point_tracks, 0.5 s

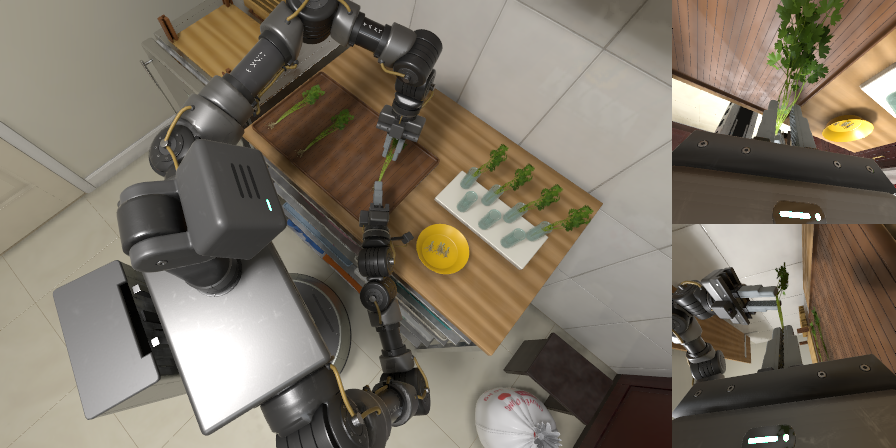R 113 -99 901, 7 -93 36, 0 36 93, 3. L 151 -194 922, -15 65 75, 92 38 -15, 19. Base. Camera 919, 0 -36 -93
0: (375.8, 227.8, 0.858)
1: (377.6, 184.1, 0.890)
2: (376.6, 188.1, 0.912)
10: (402.7, 113.8, 0.832)
11: (396.4, 155.0, 0.919)
12: (383.2, 150.2, 0.924)
base: (0.000, 0.000, 0.000)

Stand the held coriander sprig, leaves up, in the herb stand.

0: (376.3, 238.4, 0.844)
1: (378.1, 194.4, 0.881)
2: (377.9, 198.9, 0.904)
10: (413.3, 114.4, 0.818)
11: (405.3, 154.0, 0.911)
12: (392.8, 148.2, 0.918)
